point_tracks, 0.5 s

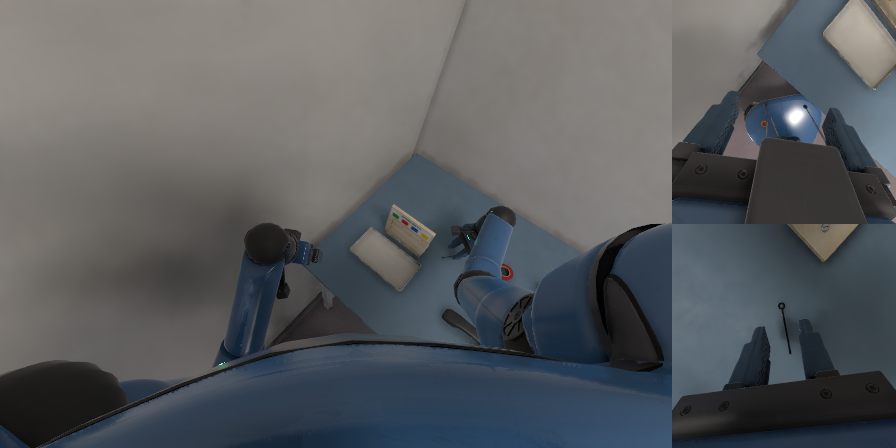R 434 100 962, -23 52 83, -17 -86 49, 34. L -93 77 685, 12 19 97, 98 16 -15, 94. Base. Camera 934, 0 -49 -87
0: (476.3, 234.6, 0.863)
1: (457.2, 257.3, 0.949)
2: (451.4, 243.9, 0.976)
10: (284.6, 248.4, 0.568)
11: (320.2, 256.8, 0.676)
12: (278.2, 249.0, 0.694)
base: (0.000, 0.000, 0.000)

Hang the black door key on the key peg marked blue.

0: (473.3, 237.7, 0.880)
1: (453.8, 257.1, 0.972)
2: (450.3, 248.8, 0.988)
10: (284.5, 248.6, 0.568)
11: (320.2, 256.9, 0.676)
12: (278.1, 249.2, 0.694)
